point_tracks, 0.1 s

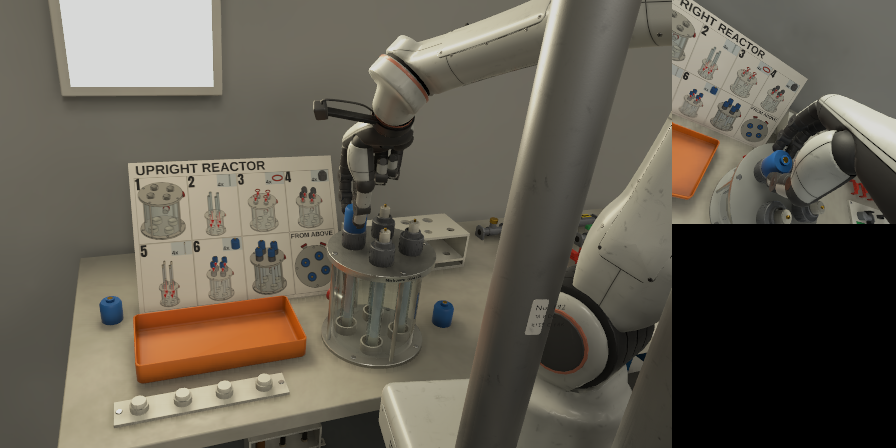R 36 -25 962, -7 90 43, -15 -43 89, 31, tips 22 38 177, 34 90 178, 9 90 178, -14 61 80, -31 59 72. Base. Camera 642, 7 -90 -42
0: (362.0, 142.2, 0.911)
1: (358.4, 214.6, 0.940)
2: (353.0, 202.6, 0.985)
3: (0.022, 0.038, 0.177)
4: (0.034, 0.090, 0.178)
5: (0.009, 0.090, 0.178)
6: (-0.014, 0.061, 0.080)
7: (-0.031, 0.059, 0.072)
base: (0.000, 0.000, 0.000)

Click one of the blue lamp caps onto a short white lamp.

0: (362.1, 142.0, 0.910)
1: (358.6, 214.7, 0.937)
2: (352.5, 202.5, 0.984)
3: (0.022, 0.037, 0.177)
4: (0.033, 0.092, 0.178)
5: (0.009, 0.092, 0.178)
6: (-0.014, 0.061, 0.079)
7: (-0.030, 0.059, 0.073)
